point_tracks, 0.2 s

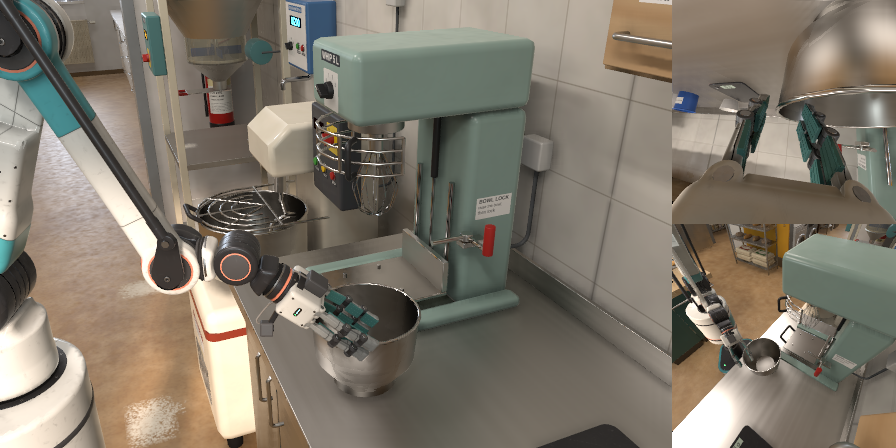R 44 189 1026, 80 54 26, 5 -50 87, 50. Camera 769, -1 -91 -42
0: (303.7, 297.7, 0.994)
1: (360.2, 346.5, 0.996)
2: (360.7, 319.7, 1.056)

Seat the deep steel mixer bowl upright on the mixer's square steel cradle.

0: (308.2, 307.6, 1.001)
1: (364.0, 356.5, 1.003)
2: (364.4, 329.3, 1.063)
